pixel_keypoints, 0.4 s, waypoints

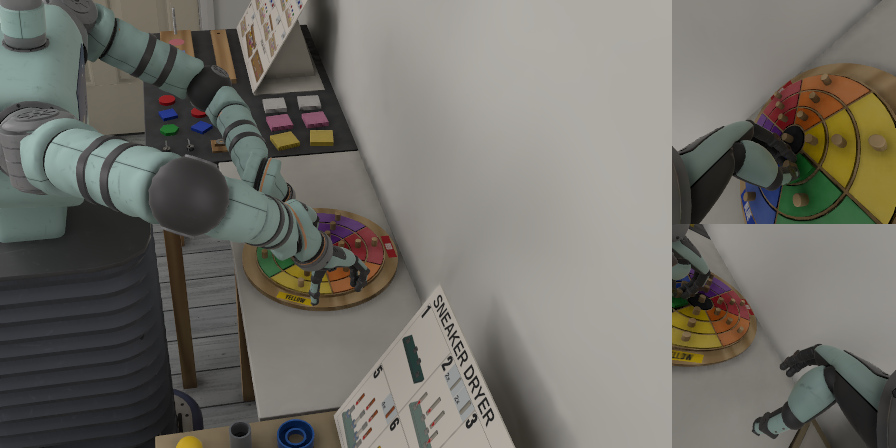R 0 112 1365, -3 79 61, 85 -30 43, 66, tips 13 0 105, 20 79 106, 5 78 106. L -73 41 1609, -16 78 60, -84 22 -50, 5, tips 13 -31 104, 20 -48 105, 5 -51 105. Base. Camera 1051, 3 -79 -61

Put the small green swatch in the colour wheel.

R501514500478611501520587499t500500500i500500500m500501500 L462462501458536504467532501t500500500m500500500 B500500500
